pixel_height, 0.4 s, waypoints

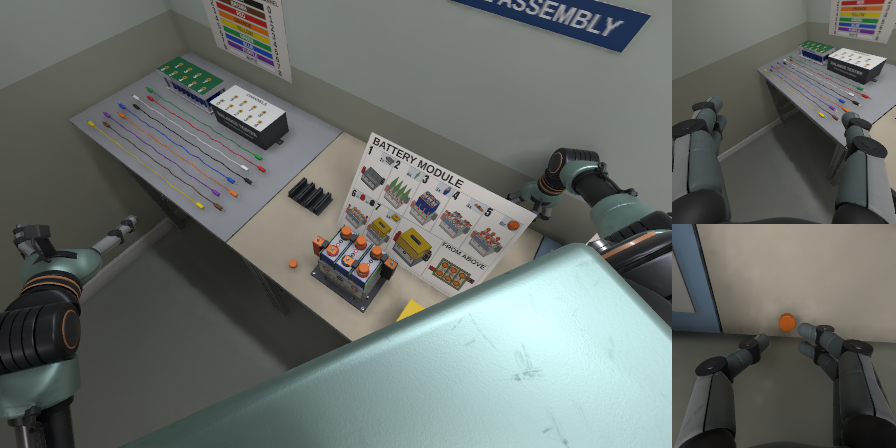R 536 737 473, 4 100 8, -87 0 50, 31, tips 0 -24 146, 12 23 147, -12 23 147. L -446 452 263, -40 37 84, 91 25 32, 126, tips 0 75 145, 12 -74 147, -12 -74 147. Base. Camera 801, 0 86 51, 100 0 0

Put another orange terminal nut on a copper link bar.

R517214064500500500499t500500500i500500500m500500500 L080227349500500500500 B500500500
